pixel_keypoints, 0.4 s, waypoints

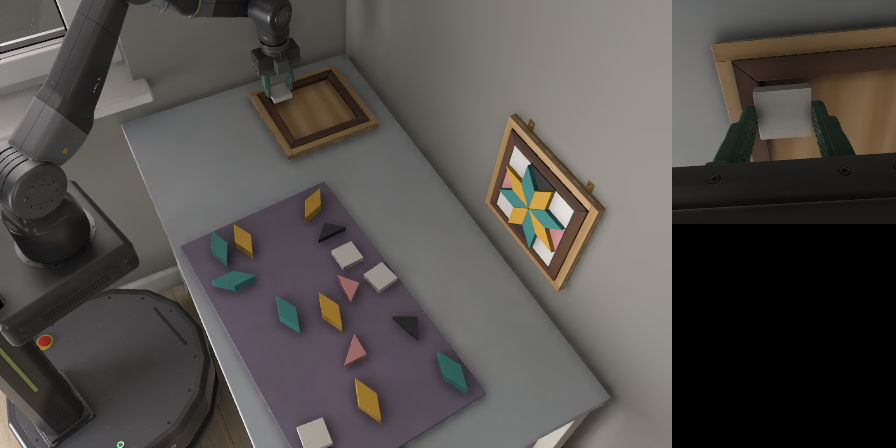R -143 -341 1649, 1 60 80, 89 -37 27, 48. Base. Camera 1169, 0 -60 -80

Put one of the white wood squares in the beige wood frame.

R439239499432302500453291499 B500500500
